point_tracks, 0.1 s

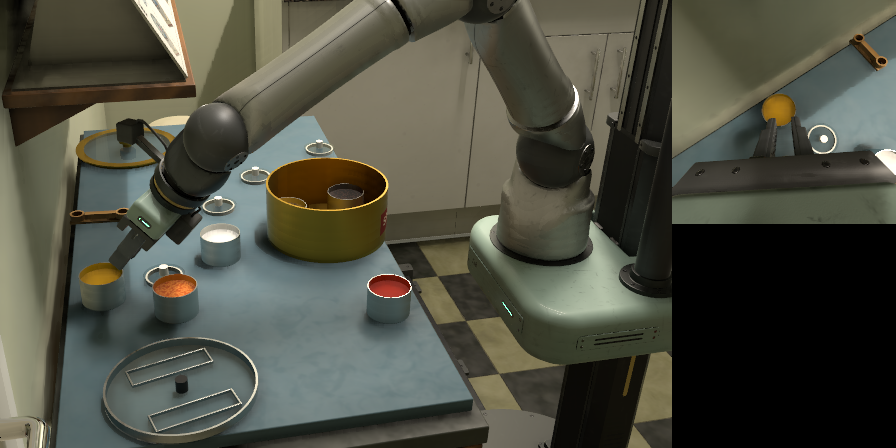R -266 37 1054, -60 60 53, 29 -45 84, 19. Base. Camera 1452, 2 -88 -48
0: (171.9, 193.3, 0.990)
1: (117.0, 259.5, 1.038)
2: (132.6, 244.6, 1.070)
base: (0.000, 0.000, 0.000)

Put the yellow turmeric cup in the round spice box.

0: (163.8, 196.9, 0.989)
1: (108.9, 263.0, 1.036)
2: (124.6, 248.1, 1.069)
